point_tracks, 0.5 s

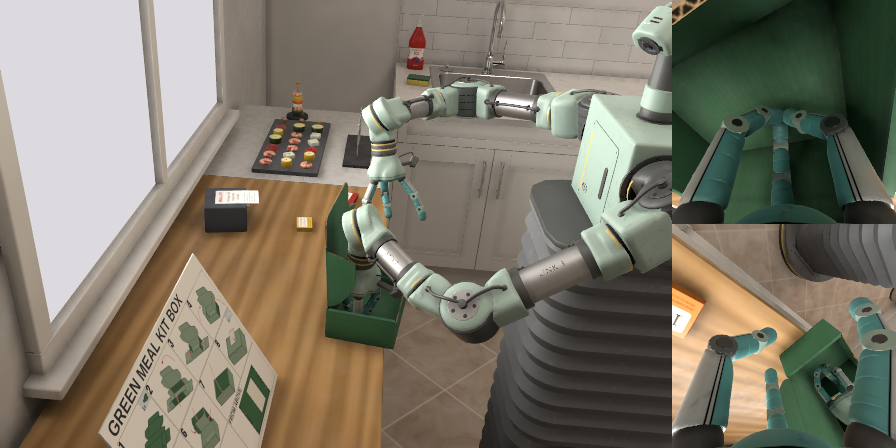R 131 -23 1629, 10 96 27, 11 26 -96, 91, tips 0 -18 146, 71 40 147, -60 12 151. L 47 197 1454, -3 81 59, -9 59 -81, 2, tips 0 7 144, 7 -4 145, -8 -9 146. Base. Camera 1765, 5 -88 -48
0: (384.7, 165.3, 1.597)
1: (384.8, 208.4, 1.682)
2: (393.1, 219.4, 1.576)
3: (0.000, -0.018, 0.146)
4: (0.071, 0.040, 0.147)
5: (-0.060, 0.012, 0.151)
10: (359.6, 271.5, 1.383)
11: (356.2, 317.3, 1.445)
12: (356.9, 310.2, 1.463)
13: (0.000, 0.007, 0.144)
14: (0.007, -0.004, 0.145)
15: (-0.008, -0.009, 0.146)
base: (0.000, 0.000, 0.000)

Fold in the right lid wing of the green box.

0: (370.7, 164.7, 1.640)
1: (365.3, 211.1, 1.709)
2: (383.6, 215.4, 1.606)
4: (0.072, 0.040, 0.147)
5: (-0.059, 0.012, 0.151)
10: (355.9, 276.0, 1.402)
11: (359.9, 325.5, 1.450)
12: (360.7, 315.9, 1.477)
13: (0.000, 0.021, 0.152)
14: (0.009, -0.004, 0.147)
15: (-0.009, 0.007, 0.146)
